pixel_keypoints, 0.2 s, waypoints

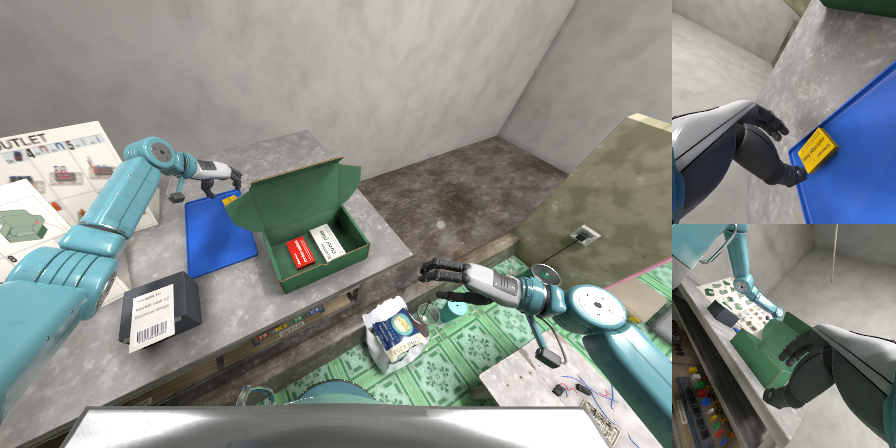R 204 128 466, -61 25 75, -67 -67 -32, 50, tips 15 14 124, 21 79 126, 4 80 125. L -343 -104 690, -20 40 89, -79 47 -39, 57, tips 16 -10 125, 21 -83 125, 4 -83 125. Base. Head 0 50. Camera 1392, 0 -64 -77

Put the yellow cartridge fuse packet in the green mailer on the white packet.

R663586500606606502586574498t500499500i500500500m500500500 L381425536381465533403452527t500496500i500503500m500501500 B500500500
